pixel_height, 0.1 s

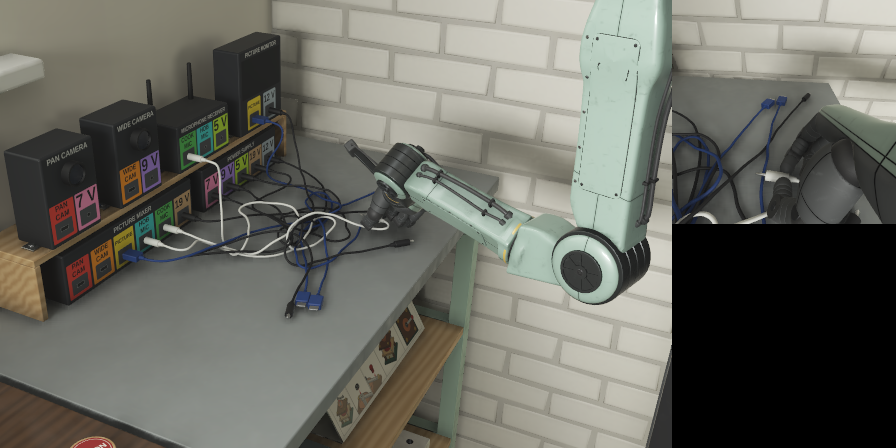R 93 697 1358, -40 85 35, 66 0 75, 0, tips 23 40 129, 25 66 130, 8 52 82, -14 49 73. Base. Camera 707, 1 46 89, 100 -2 0

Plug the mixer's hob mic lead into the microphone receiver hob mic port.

R376220012500500500500t500503499i500498499m500501498r500501498 B500500500
